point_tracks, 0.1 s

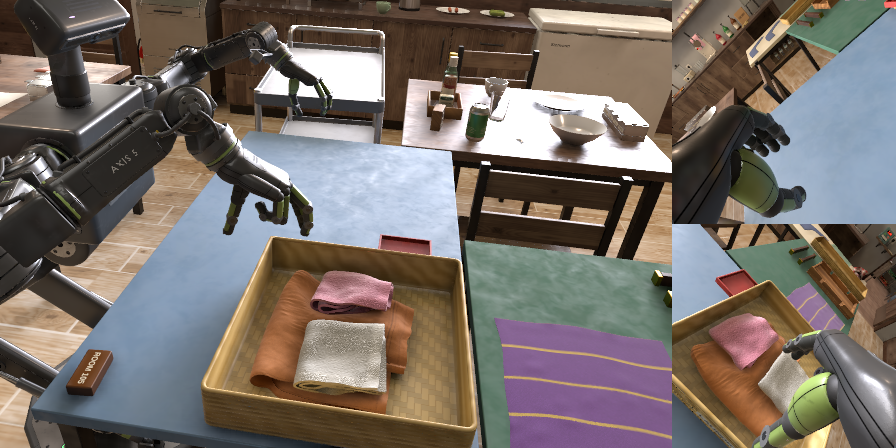R -109 4 842, -3 86 52, 99 -3 12, 96, tips 15 -12 123, 24 105 124, 7 106 125, -10 40 66, -21 39 60. L -66 -300 1420, 15 87 48, -96 0 29, 51, tips 15 -14 124, 21 -79 125, 4 -80 125, -13 -81 121, -28 -83 109. Base. Camera 667, 5 -85 -52
0: (263.2, 155.6, 0.780)
1: (228.4, 227.0, 0.835)
2: (302.7, 224.7, 0.848)
3: (0.015, -0.012, 0.123)
4: (0.024, 0.105, 0.124)
5: (0.007, 0.106, 0.125)
6: (-0.010, 0.040, 0.066)
7: (-0.021, 0.039, 0.060)
10: (302.2, 64.5, 1.362)
11: (297.6, 110.9, 1.430)
12: (322.9, 109.2, 1.410)
13: (0.015, -0.014, 0.124)
14: (0.021, -0.079, 0.125)
15: (0.004, -0.080, 0.125)
16: (-0.013, -0.081, 0.121)
17: (-0.028, -0.083, 0.109)
base: (0.000, 0.000, 0.000)

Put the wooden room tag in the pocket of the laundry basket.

0: (244.4, 163.9, 0.766)
1: (209.9, 238.6, 0.814)
2: (285.2, 230.5, 0.842)
3: (0.015, -0.012, 0.124)
5: (0.006, 0.106, 0.125)
6: (-0.010, 0.041, 0.067)
15: (0.004, -0.079, 0.125)
17: (-0.028, -0.082, 0.109)
